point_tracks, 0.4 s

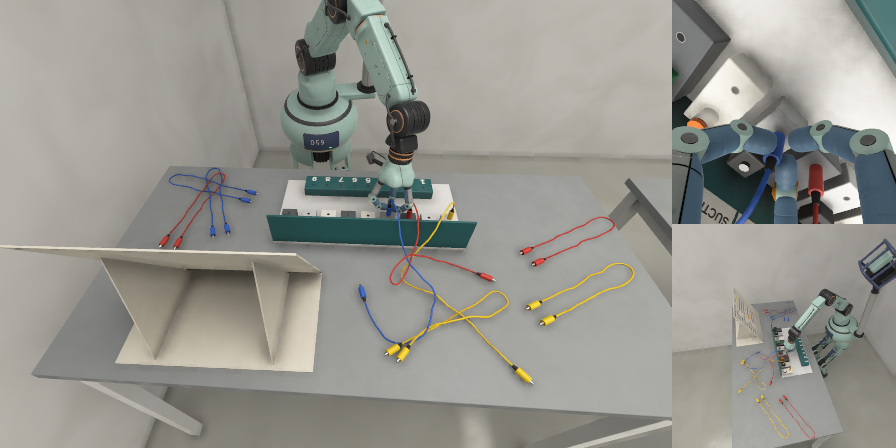R 148 -43 876, -6 78 63, 97 -10 22, 12, tips 0 -15 133, 11 6 137, -12 9 132. Base. Camera 688, -2 -67 -74
0: (396.5, 169.1, 0.801)
1: (383.0, 208.1, 0.873)
2: (393.9, 207.0, 0.880)
3: (0.000, -0.015, 0.133)
4: (0.011, 0.006, 0.137)
5: (-0.012, 0.009, 0.132)
base: (0.000, 0.000, 0.000)

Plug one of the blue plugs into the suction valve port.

0: (396.4, 170.6, 0.799)
1: (385.0, 208.6, 0.875)
2: (391.8, 207.9, 0.879)
3: (0.000, -0.012, 0.131)
4: (0.013, 0.007, 0.140)
5: (-0.008, 0.005, 0.130)
